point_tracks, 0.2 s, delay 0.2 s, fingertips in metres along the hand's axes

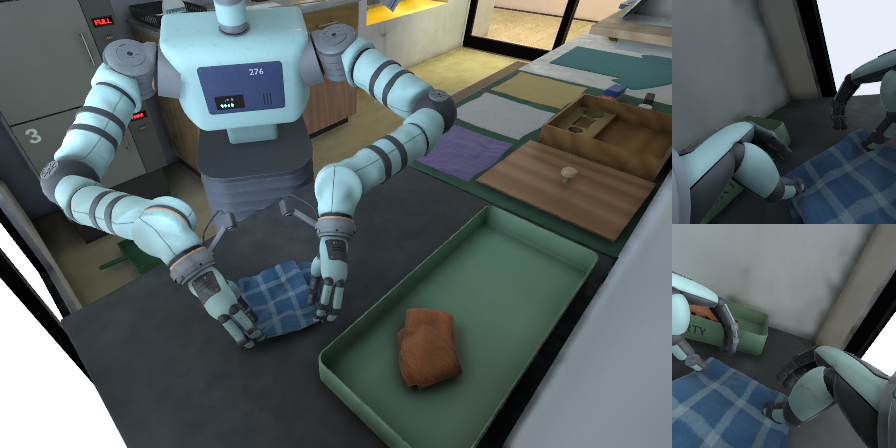R -125 157 581, 49 68 55, 35 43 -84, 31, tips 13 17 104, 18 61 105, 3 61 105. L -32 134 606, -33 89 31, -35 -42 84, 31, tips 12 -18 104, 18 -60 105, 3 -61 105. Base. Camera 1310, -1 -76 -65
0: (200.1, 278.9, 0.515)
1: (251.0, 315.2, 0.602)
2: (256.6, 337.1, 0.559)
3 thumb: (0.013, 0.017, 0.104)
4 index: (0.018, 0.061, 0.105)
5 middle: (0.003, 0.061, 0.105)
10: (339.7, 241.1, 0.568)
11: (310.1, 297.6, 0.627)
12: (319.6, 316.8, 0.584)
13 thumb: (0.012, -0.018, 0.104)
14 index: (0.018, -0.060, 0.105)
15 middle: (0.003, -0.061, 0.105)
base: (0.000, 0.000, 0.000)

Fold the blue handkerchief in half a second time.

0: (182.1, 249.6, 0.507)
1: (235.0, 284.7, 0.602)
2: (239.9, 306.5, 0.564)
3 thumb: (0.013, 0.018, 0.104)
5 middle: (0.003, 0.060, 0.105)
10: (333.2, 212.7, 0.563)
11: (301.3, 266.5, 0.630)
12: (310.5, 286.0, 0.592)
13 thumb: (0.012, -0.019, 0.104)
14 index: (0.018, -0.061, 0.105)
